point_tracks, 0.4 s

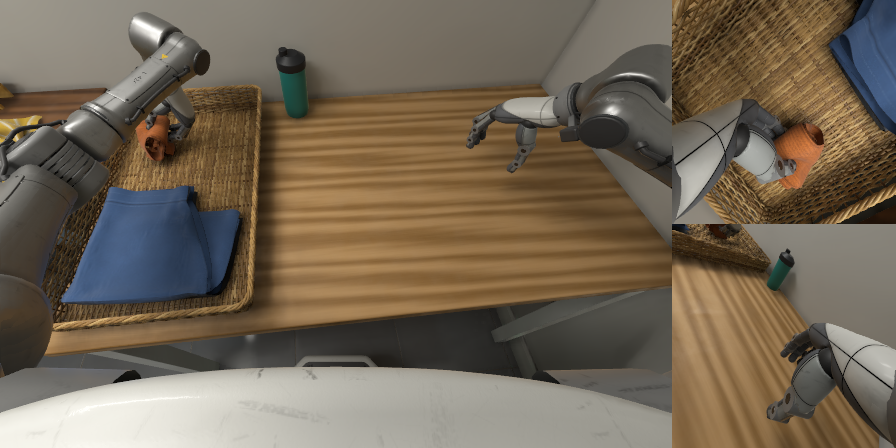R 326 -147 604, 0 52 85, -58 -69 43, 77, tips 11 4 134, 25 97 136, 6 98 135, -11 98 131. L -456 -239 748, -79 38 47, -60 -37 -71, 20, tips 15 -31 134, 25 -68 135, 6 -68 135, -11 -63 132. Base. Head 0 58. Camera 1361, 0 -53 -85
0: (522.8, 102.1, 0.502)
1: (510.8, 167.0, 0.583)
2: (472.8, 139.5, 0.625)
3: (0.011, 0.004, 0.134)
4: (0.025, 0.097, 0.136)
5: (0.006, 0.098, 0.135)
6: (-0.011, 0.098, 0.131)
10: (184.0, 103.5, 0.691)
11: (150.4, 125.5, 0.734)
12: (166.5, 134.9, 0.762)
13: (0.015, -0.031, 0.134)
14: (0.025, -0.068, 0.135)
15: (0.006, -0.068, 0.135)
16: (-0.011, -0.063, 0.132)
base: (0.000, 0.000, 0.000)
head: (0.002, 1.014)

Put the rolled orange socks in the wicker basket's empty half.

0: (522.7, 102.1, 0.502)
1: (510.7, 166.9, 0.583)
2: (472.8, 139.5, 0.625)
3: (0.011, 0.005, 0.134)
4: (0.025, 0.098, 0.136)
5: (0.006, 0.097, 0.135)
10: (190.2, 104.4, 0.694)
11: (159.2, 128.2, 0.742)
12: (174.6, 136.6, 0.768)
13: (0.015, -0.032, 0.134)
14: (0.025, -0.067, 0.135)
